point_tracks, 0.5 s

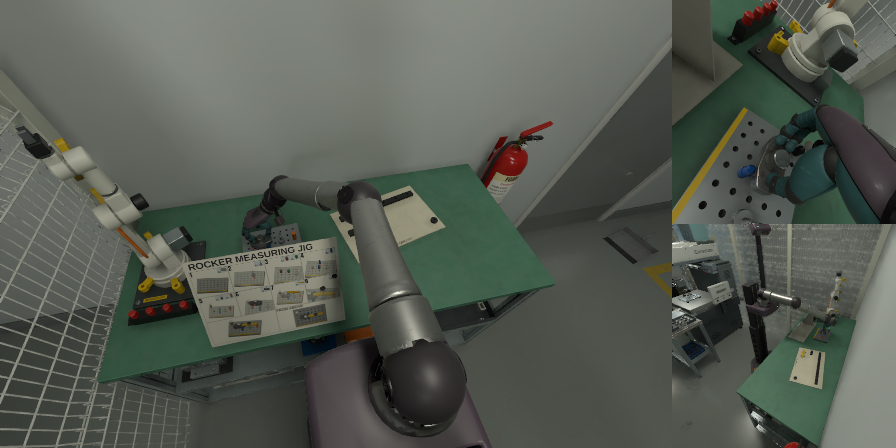R -275 47 1024, 0 62 79, -97 20 -16, 35, tips 15 22 124, 24 72 125, 6 72 125, -10 41 66, -22 39 59. Base. Head -11 53. Camera 927, 0 -60 -80
0: (251.4, 214.8, 0.930)
1: (266.9, 234.4, 1.028)
2: (251.5, 237.6, 1.020)
3: (0.015, 0.022, 0.124)
4: (0.024, 0.072, 0.125)
5: (0.006, 0.072, 0.125)
6: (-0.010, 0.041, 0.066)
7: (-0.022, 0.039, 0.059)
base: (0.000, 0.000, 0.000)
head: (-0.200, 0.920)

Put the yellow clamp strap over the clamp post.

0: (271.9, 200.0, 0.913)
1: (286.1, 222.6, 1.008)
2: (269.7, 223.2, 1.007)
3: (0.015, 0.020, 0.124)
4: (0.024, 0.073, 0.125)
7: (-0.021, 0.039, 0.060)
